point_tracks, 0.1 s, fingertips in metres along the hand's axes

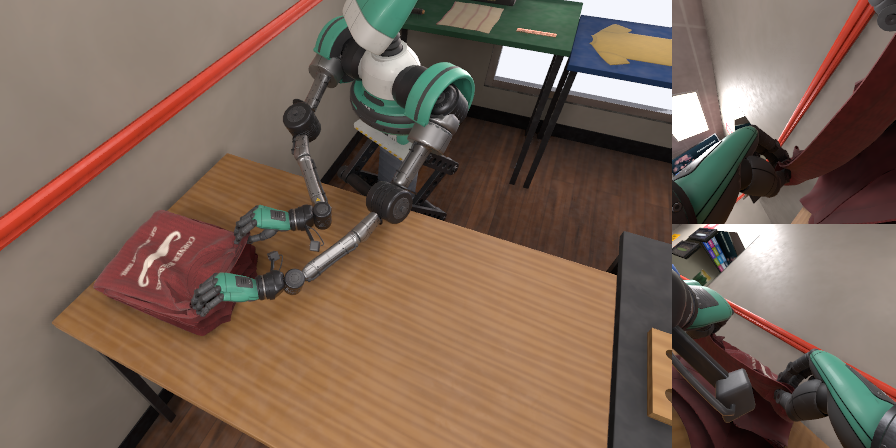R -248 42 1115, -77 52 37, -62 -46 -63, 0, tips 19 45 122, 24 59 126, 5 55 125, -12 50 122, -27 52 110. L -317 185 991, -80 57 19, 54 54 65, 0, tips 12 -44 123, 21 -58 126, 3 -56 126, -12 -50 121, -28 -52 109. Base. Camera 1746, -3 -67 -74
0: (273.8, 215.1, 1.071)
1: (244.3, 240.6, 1.122)
2: (238.5, 237.3, 1.109)
3 thumb: (0.019, 0.045, 0.122)
4 index: (0.024, 0.059, 0.126)
5 middle: (0.005, 0.055, 0.125)
6 ring: (-0.012, 0.050, 0.122)
7 little: (-0.027, 0.052, 0.110)
10: (238.7, 273.8, 0.969)
11: (203.3, 303.5, 0.998)
12: (197.0, 300.0, 0.985)
13 thumb: (0.012, -0.044, 0.123)
14 index: (0.021, -0.058, 0.126)
15 middle: (0.003, -0.056, 0.126)
16 ring: (-0.012, -0.050, 0.121)
17 little: (-0.028, -0.052, 0.109)
base: (0.000, 0.000, 0.000)

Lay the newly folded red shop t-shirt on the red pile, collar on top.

0: (274.5, 213.9, 1.073)
1: (245.3, 239.9, 1.124)
2: (239.5, 236.6, 1.111)
3 thumb: (0.020, 0.073, 0.106)
4 index: (0.019, 0.036, 0.116)
5 middle: (0.005, 0.045, 0.120)
10: (238.1, 273.9, 0.968)
11: (202.9, 303.8, 0.997)
12: (196.6, 300.3, 0.984)
13 thumb: (0.017, -0.057, 0.117)
14 index: (0.020, -0.046, 0.122)
15 middle: (0.004, -0.051, 0.123)
